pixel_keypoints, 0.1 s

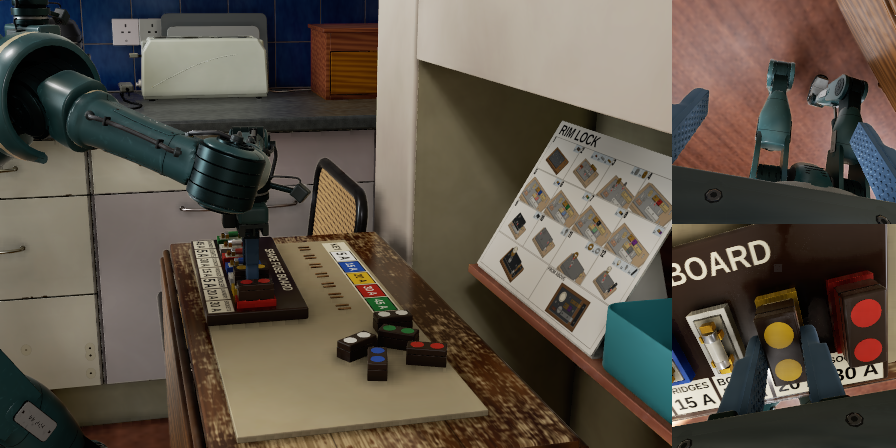R -141 76 1467, -1 96 27, 21 27 -94, 26. L -565 -254 1675, -1 96 27, 80 17 -57, 110. Base. Camera 1294, 1 -96 -27

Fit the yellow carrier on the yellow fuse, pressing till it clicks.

R413463500414564492415570509 L197202500 B500500500
